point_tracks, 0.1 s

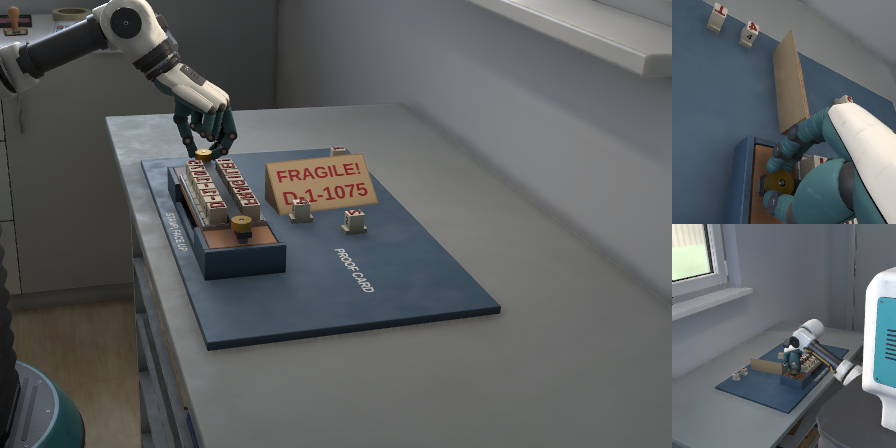R -202 -114 1369, -4 91 41, 100 6 -3, 15, tips 14 30 124, 24 57 124, 11 62 125, -10 43 56, -22 42 51. Base. Camera 548, 5 -91 -41
0: (202.5, 72.6, 1.319)
1: (192.5, 148.4, 1.369)
2: (215.1, 149.7, 1.368)
3: (0.014, 0.030, 0.124)
4: (0.024, 0.057, 0.124)
5: (0.011, 0.062, 0.125)
6: (-0.010, 0.043, 0.056)
7: (-0.022, 0.042, 0.051)
base: (0.000, 0.000, 0.000)

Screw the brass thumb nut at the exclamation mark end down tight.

0: (202.5, 72.3, 1.319)
1: (197.1, 148.3, 1.370)
2: (210.3, 149.2, 1.369)
3: (0.022, 0.065, 0.108)
4: (0.021, 0.045, 0.119)
5: (0.005, 0.040, 0.114)
7: (-0.021, 0.042, 0.051)
